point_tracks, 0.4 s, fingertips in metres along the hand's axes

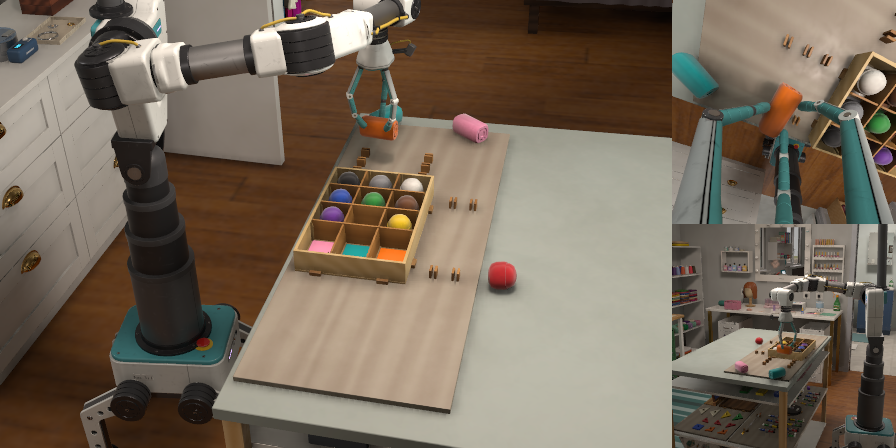R 96 -241 2181, 5 83 56, -37 54 -76, 49, tips 0 -31 201, 27 15 203, -27 15 202. Base. Camera 1158, -4 -83 -56
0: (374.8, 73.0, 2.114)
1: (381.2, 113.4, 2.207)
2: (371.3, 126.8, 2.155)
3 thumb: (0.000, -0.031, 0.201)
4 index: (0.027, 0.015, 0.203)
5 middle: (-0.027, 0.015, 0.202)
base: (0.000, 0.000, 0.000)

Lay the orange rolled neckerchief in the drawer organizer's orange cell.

0: (377.3, 95.6, 2.018)
1: (386.6, 139.8, 2.101)
2: (369.9, 148.8, 2.070)
3 thumb: (0.000, -0.022, 0.199)
4 index: (0.022, 0.008, 0.201)
5 middle: (-0.022, 0.010, 0.201)
